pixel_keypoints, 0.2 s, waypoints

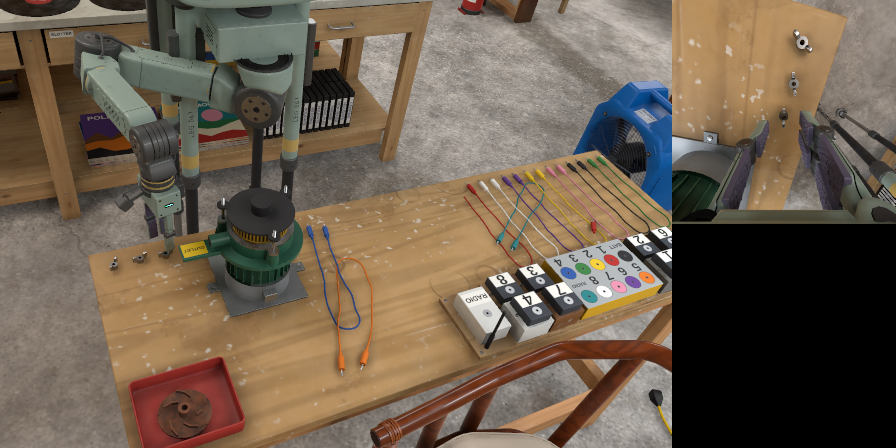R -360 24 1268, -12 71 69, -60 -61 52, 38. Base. Camera 998, 13 -72 -69

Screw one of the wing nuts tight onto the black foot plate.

R325461510334537509323511509 B500500500
